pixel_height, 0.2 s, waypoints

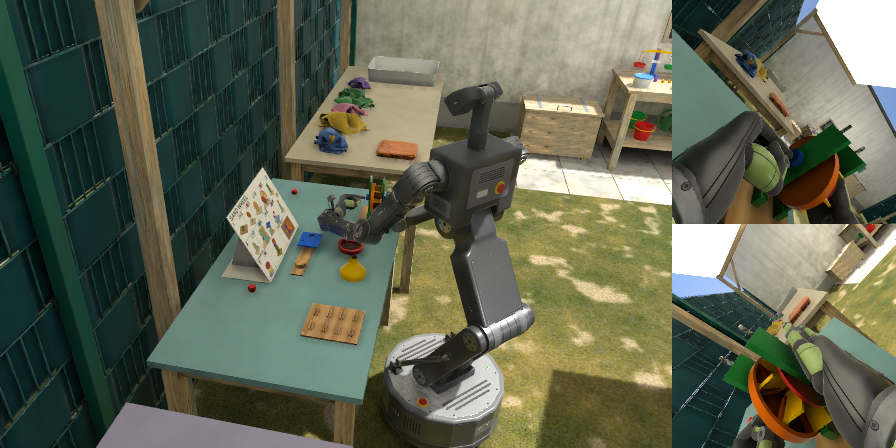R 187 1157 2167, -80 -4 60, 60 2 80, 30, tips 56 104 75, 27 143 97, 5 153 102, -18 145 97, -40 123 85. L 141 1171 2153, 95 -4 30, 30 6 -95, 0, tips 21 -44 80, 18 -45 123, 6 -44 75, -10 -40 67, -22 -38 60. Base. Camera 1282, 1 52 86, 100 -2 0

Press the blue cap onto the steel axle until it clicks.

R373193126500500500499t500500500i500500500m500500500r500500500l500500500 L360197111t500500500i499497501m500500501r500500500l500500501 B500500500
